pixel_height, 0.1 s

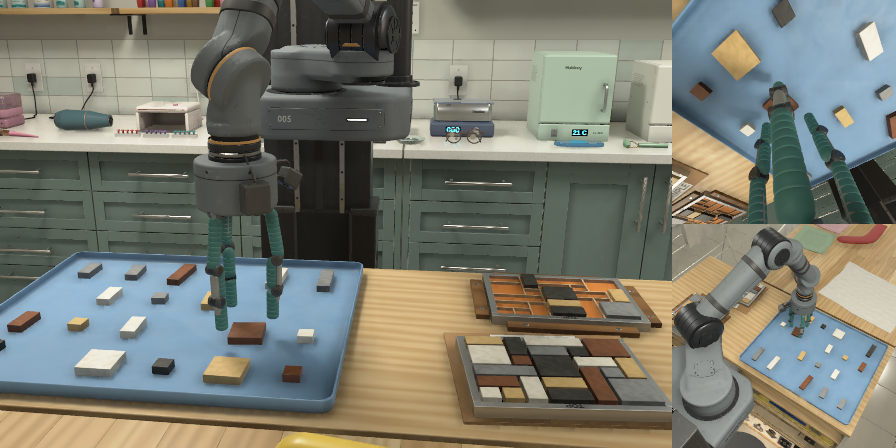R -124 360 788, -1 100 0, -100 -1 2, 64. Base. Camera 406, 0 30 95, 100 0 0

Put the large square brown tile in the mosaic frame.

R241310042500500500500 B500500500
